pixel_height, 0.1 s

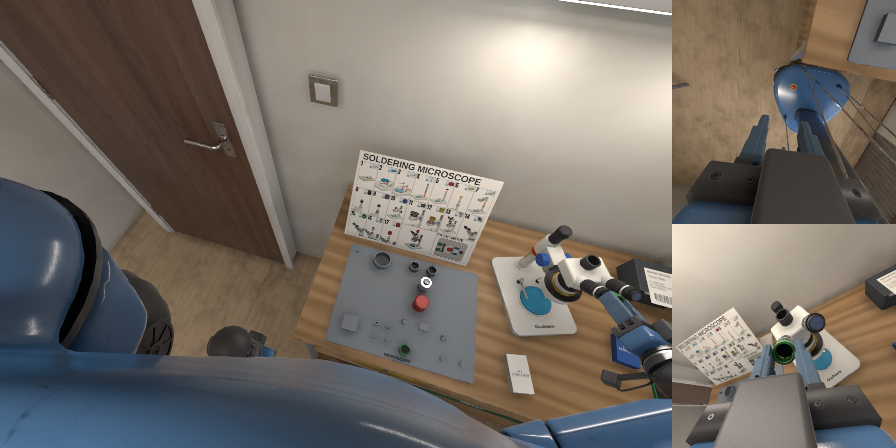R 582 627 186, 14 45 88, 88 36 -32, 31. L -181 794 101, 1 100 5, 95 0 -30, 42. Base. Camera 941, 0 86 52, 100 0 0

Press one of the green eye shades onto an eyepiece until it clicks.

R613301310500500500491 L260358148500500500500 B500500500
